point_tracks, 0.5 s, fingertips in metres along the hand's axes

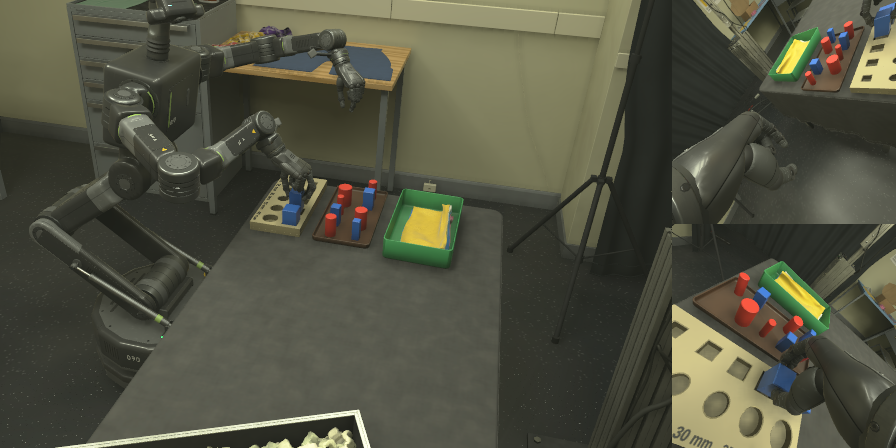R -109 -84 1797, -4 86 51, 97 15 -18, 30, tips 14 23 124, 24 68 126, 7 69 125, -10 43 56, -22 41 51. L 37 -392 2129, -4 86 51, -64 -41 65, 16, tips 15 -25 124, 16 -68 126, 6 -44 74, -10 -40 66, -21 -39 60. Base. Camera 932, 4 -86 -51
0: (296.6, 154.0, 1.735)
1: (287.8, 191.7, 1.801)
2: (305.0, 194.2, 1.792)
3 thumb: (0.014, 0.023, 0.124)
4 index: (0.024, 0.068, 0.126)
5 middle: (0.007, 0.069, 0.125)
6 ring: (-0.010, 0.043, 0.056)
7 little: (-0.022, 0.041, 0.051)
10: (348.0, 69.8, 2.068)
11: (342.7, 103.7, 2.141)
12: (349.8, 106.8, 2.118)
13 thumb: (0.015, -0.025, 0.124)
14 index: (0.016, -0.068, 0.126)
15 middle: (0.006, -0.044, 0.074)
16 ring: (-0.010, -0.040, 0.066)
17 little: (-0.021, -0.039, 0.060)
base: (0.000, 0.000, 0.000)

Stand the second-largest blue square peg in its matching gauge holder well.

0: (297.1, 157.7, 1.739)
1: (290.8, 195.5, 1.805)
2: (302.8, 197.4, 1.798)
3 thumb: (0.015, 0.037, 0.121)
4 index: (0.023, 0.062, 0.124)
5 middle: (0.006, 0.062, 0.123)
6 ring: (-0.010, 0.044, 0.055)
7 little: (-0.021, 0.041, 0.052)
10: (348.0, 69.8, 2.068)
11: (342.7, 103.6, 2.141)
12: (349.8, 106.8, 2.117)
14 index: (0.015, -0.069, 0.125)
17 little: (-0.022, -0.039, 0.059)
